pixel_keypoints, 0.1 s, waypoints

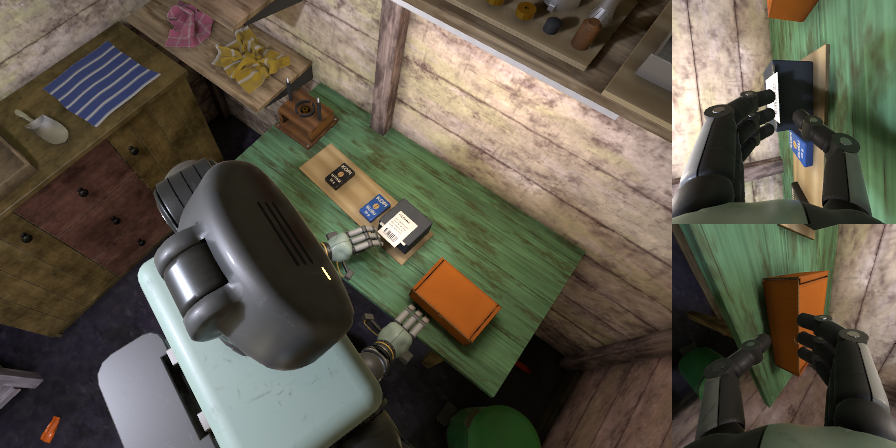R 204 260 1108, 58 -29 76, 39 -72 -58, 30, tips 0 -25 145, 23 23 147, 0 23 147, -23 23 147. L 109 50 1215, 90 -19 39, -26 49 83, 20, tips 0 20 145, 23 -19 147, 0 -18 147, -23 -18 146. Base. Camera 1212, -1 -42 -91

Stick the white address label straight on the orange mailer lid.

R553679500570651499579635499t500500500i500501501m500500500r500500500 L506534501540527504545515499t500500500i500501499m500500500r500500500 B500500500
